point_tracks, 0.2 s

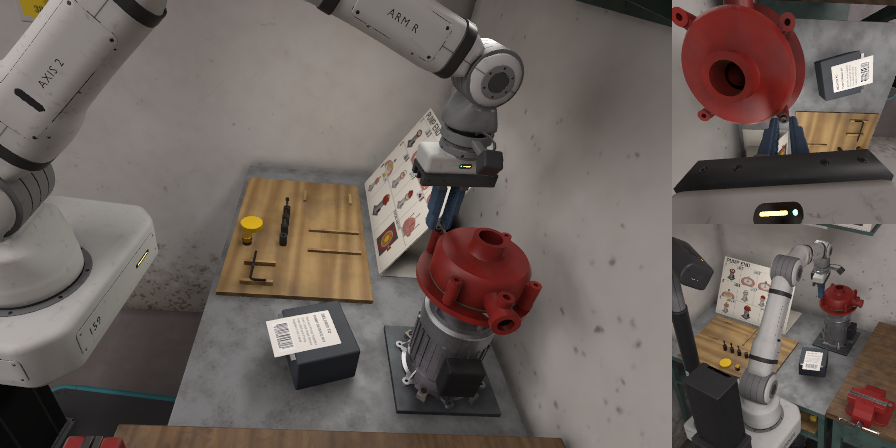R 161 -6 635, -11 81 58, -98 -1 -18, 14. Base. Camera 637, 11 -81 -58
0: (460.6, 148.5, 0.566)
1: (448.4, 219.1, 0.638)
2: (428.2, 218.9, 0.632)
base: (0.000, 0.000, 0.000)

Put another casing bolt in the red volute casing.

hold
